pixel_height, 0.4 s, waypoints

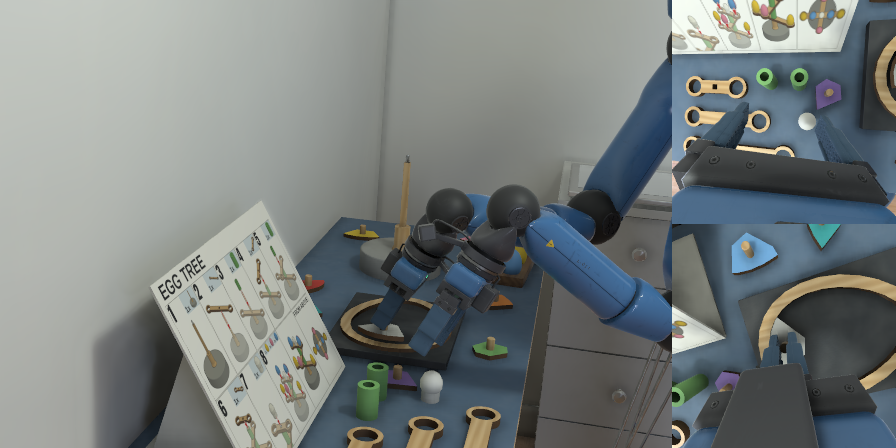R 111 630 1589, -41 90 15, 35 0 94, 13. L 166 573 1369, -47 88 -4, 34 23 91, 94. Base. Camera 686, 1 28 96, 100 -5 0

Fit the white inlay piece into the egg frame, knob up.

R381322048500500500487 L429338113 B500500500
